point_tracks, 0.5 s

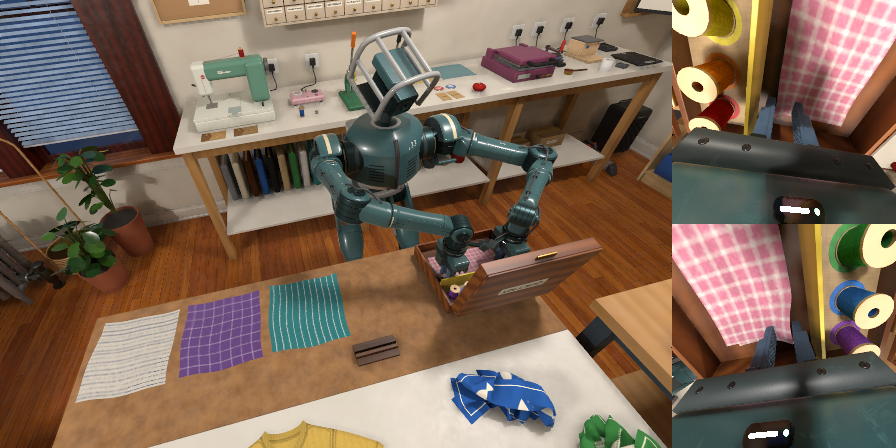R 352 163 1004, 6 72 69, 24 66 -71, 24. L 539 125 1027, 7 72 69, -24 -66 71, 24. Base. Camera 864, -6 -72 -69
0: (452.5, 248.9, 0.921)
1: (441.8, 268.6, 1.020)
2: (448.5, 279.3, 0.989)
10: (511.5, 236.1, 0.944)
11: (495.7, 256.4, 1.043)
12: (503.9, 266.5, 1.011)
base: (0.000, 0.000, 0.000)

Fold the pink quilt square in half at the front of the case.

0: (454.6, 241.4, 0.898)
1: (443.1, 261.4, 0.999)
2: (450.8, 273.4, 0.964)
10: (514.8, 228.1, 0.921)
11: (497.9, 249.0, 1.022)
12: (507.4, 260.3, 0.987)
